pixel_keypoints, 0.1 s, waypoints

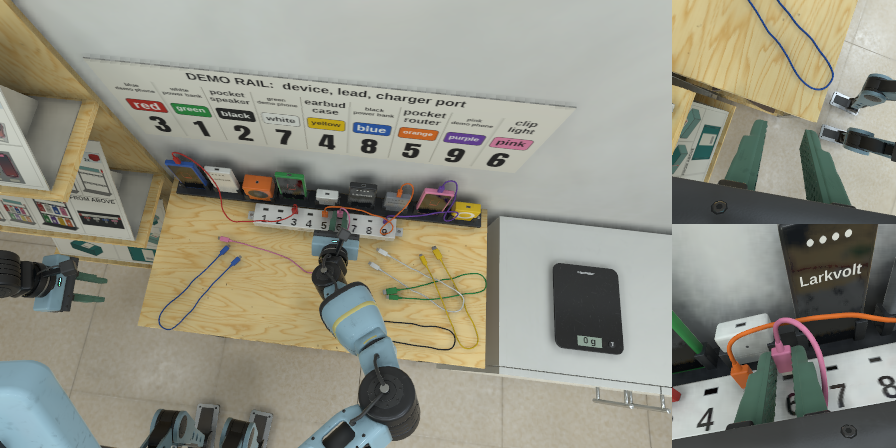R 10 -18 1114, 11 -72 69, 99 11 -4, 15. L -531 148 966, 41 27 87, 1 95 -30, 30. Base. Camera 1123, 0 -30 -95

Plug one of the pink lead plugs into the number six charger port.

R498542507499489506506490507 L211585500262614500265580500 B500501500
